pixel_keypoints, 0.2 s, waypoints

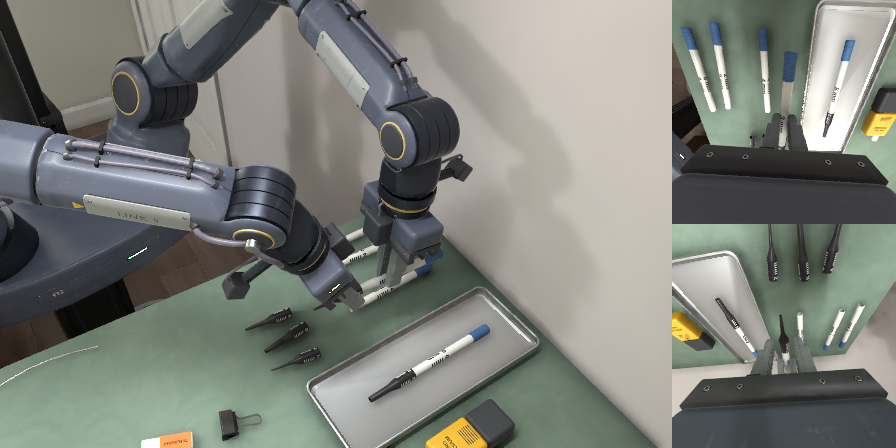R 14 87 808, 41 47 78, -49 -61 62, 28. L 72 65 833, -9 75 66, 49 61 -62, 11. Camera 728, -1 -72 -70

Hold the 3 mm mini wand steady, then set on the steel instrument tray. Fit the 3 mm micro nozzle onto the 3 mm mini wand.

R469538500 L566469500556578504548563496
